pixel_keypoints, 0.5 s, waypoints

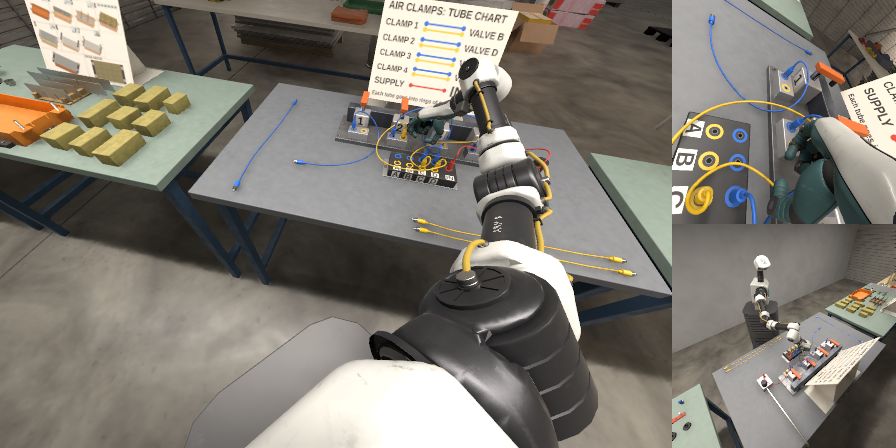R 277 -273 737, -6 58 81, -77 -54 33, 13, tips 17 27 106, 17 67 108, 6 43 74, -10 40 66, -22 39 60. Base. Camera 503, 6 -57 -82

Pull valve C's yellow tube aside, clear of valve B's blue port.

R593340548582392545576388540t500505500i500495500m500500500r500500500l500500500 B500500500
